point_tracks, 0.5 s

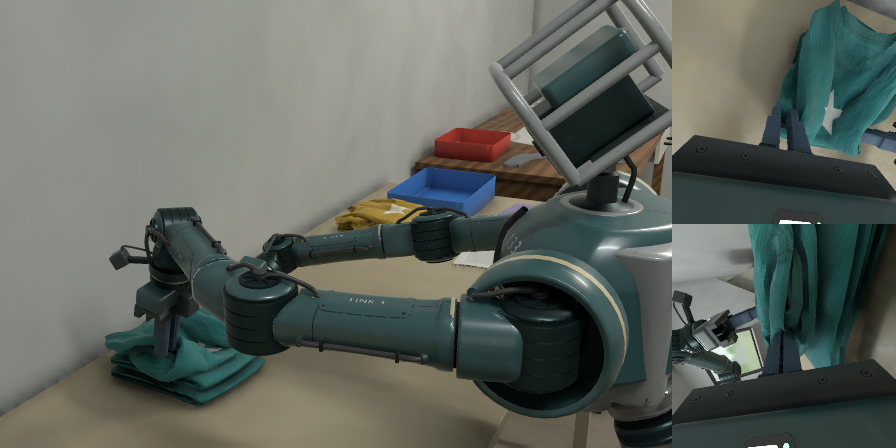R -193 168 1442, -43 53 -73, 4 82 57, 2. L -267 189 1316, -17 88 45, 44 -34 83, 10. Base. Camera 676, 0 -95 -30
0: (257.5, 280.5, 1.530)
1: (222.0, 316.3, 1.436)
2: (223.5, 325.9, 1.448)
10: (170.4, 279.0, 1.261)
11: (170.2, 339.4, 1.328)
12: (158.4, 348.3, 1.303)
base: (0.000, 0.000, 0.000)

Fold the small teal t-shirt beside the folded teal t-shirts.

0: (257.6, 280.9, 1.530)
1: (222.1, 317.1, 1.436)
2: (223.5, 325.9, 1.448)
10: (180.5, 247.3, 1.281)
11: (186.0, 301.7, 1.364)
12: (167.0, 317.2, 1.324)
